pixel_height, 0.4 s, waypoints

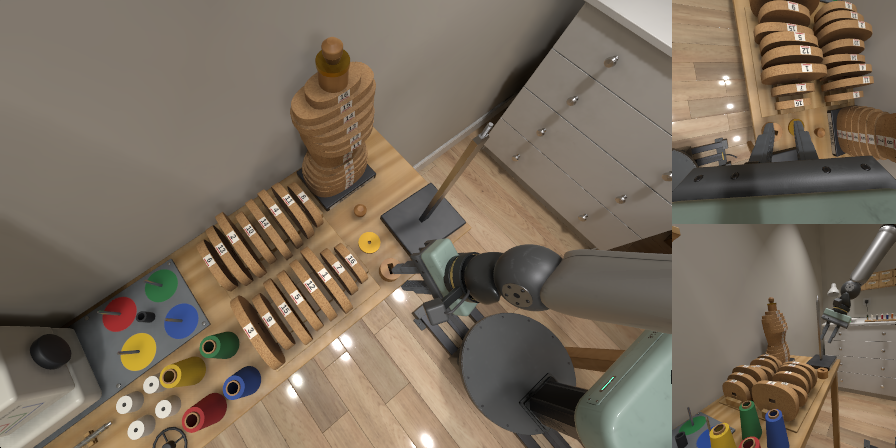R 115 559 97, -48 86 15, -50 -42 76, 26. Base. Camera 756, -2 94 34, 100 2 0

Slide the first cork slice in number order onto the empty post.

R380289173488554526500
